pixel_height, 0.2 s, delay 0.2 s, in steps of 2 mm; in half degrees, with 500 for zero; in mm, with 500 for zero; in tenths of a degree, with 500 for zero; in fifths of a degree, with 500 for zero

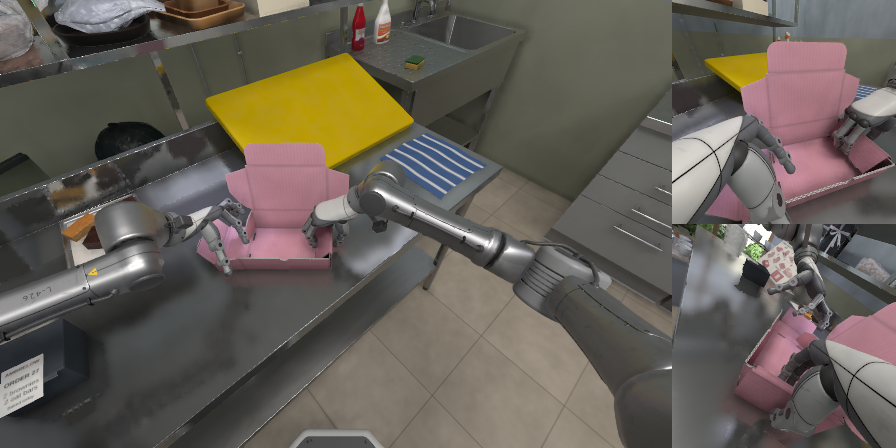R -24 594 457, -9 100 1, -99 -9 7, 36, tips 15 27 134, 26 78 134, 8 80 136, -11 46 61. L -217 538 413, 56 83 -4, 0 -5 -100, 104, tips 6 30 124, 24 -53 133, 7 -143 112, -11 -143 108. Base. Head 0 49. Camera 1476, 0 75 66, 100 0 0

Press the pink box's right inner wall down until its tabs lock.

R325241440500500500499t500501499i500499501m500500500r500500500 L249236467501499489500t499503498i500500500m499500499r500500500 B500500500 E501500
